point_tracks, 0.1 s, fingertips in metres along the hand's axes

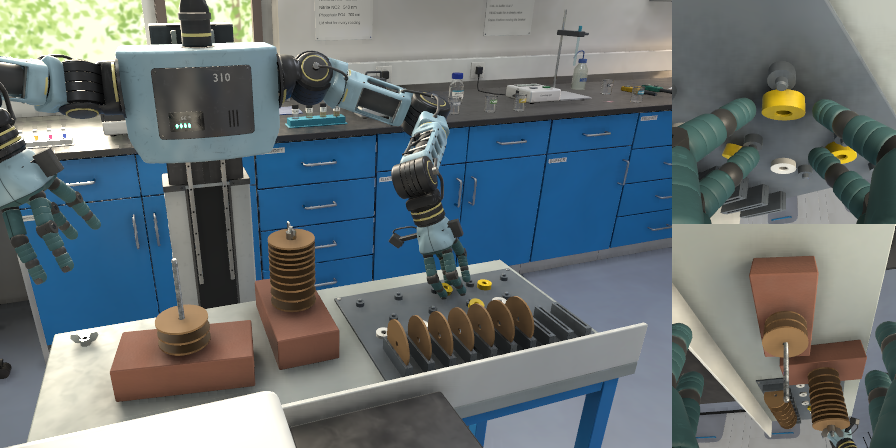R -362 28 723, 37 83 41, -14 -39 91, 112, tips 19 -66 131, 19 66 131, -19 66 131, -19 -66 131. L 226 115 1028, 38 90 22, 37 -36 85, 35, tips 18 25 131, 19 -26 131, -19 -25 131, -19 25 131. Base. Camera 534, 0 -92 -39
0: (10.9, 166.1, 0.673)
1: (49.7, 266.5, 0.663)
2: (80.5, 225.0, 0.783)
3 thumb: (0.019, -0.066, 0.131)
4 index: (0.019, 0.066, 0.131)
5 middle: (-0.019, 0.066, 0.131)
6 ring: (-0.019, -0.066, 0.131)
10: (431.8, 227.0, 1.001)
11: (455.4, 276.9, 1.051)
12: (450.1, 290.0, 1.004)
13 thumb: (0.018, 0.025, 0.131)
14 index: (0.019, -0.026, 0.131)
15 middle: (-0.019, -0.025, 0.131)
16 ring: (-0.019, 0.025, 0.131)
base: (0.000, 0.000, 0.000)

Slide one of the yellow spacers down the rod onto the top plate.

0: (10.7, 166.2, 0.673)
1: (49.5, 266.7, 0.663)
2: (80.3, 225.1, 0.783)
10: (431.8, 227.0, 1.002)
11: (455.3, 277.4, 1.049)
12: (450.4, 289.5, 1.006)
13 thumb: (0.018, 0.020, 0.131)
14 index: (0.019, -0.020, 0.131)
15 middle: (-0.019, -0.020, 0.131)
16 ring: (-0.019, 0.020, 0.131)
